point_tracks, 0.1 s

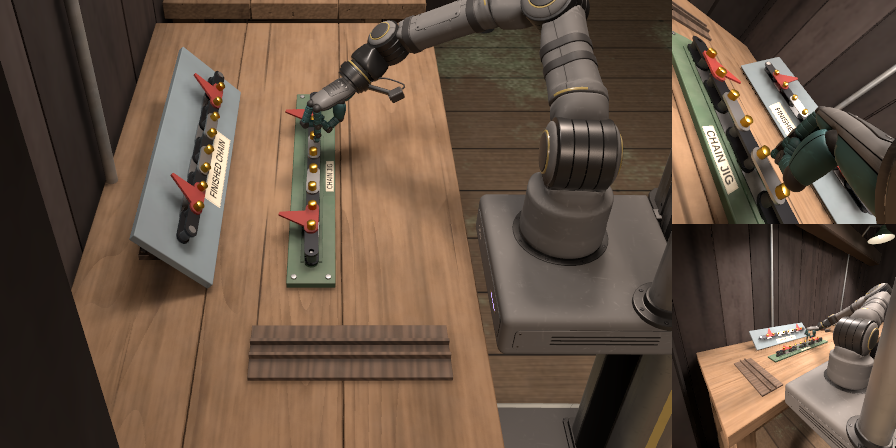R -37 -160 1531, -29 81 52, -82 8 -57, 0, tips 18 37 68, 15 38 104, 5 37 62. Base. Camera 984, 0 -74 -67
0: (333.4, 77.7, 1.469)
1: (319.4, 136.1, 1.537)
2: (310.4, 136.3, 1.525)
3: (0.018, 0.037, 0.068)
4: (0.015, 0.038, 0.104)
5: (0.005, 0.037, 0.062)
base: (0.000, 0.000, 0.000)

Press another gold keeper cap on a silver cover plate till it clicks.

0: (333.2, 83.9, 1.471)
1: (319.1, 142.0, 1.538)
2: (310.1, 142.2, 1.527)
3: (0.018, 0.037, 0.067)
4: (0.014, 0.038, 0.104)
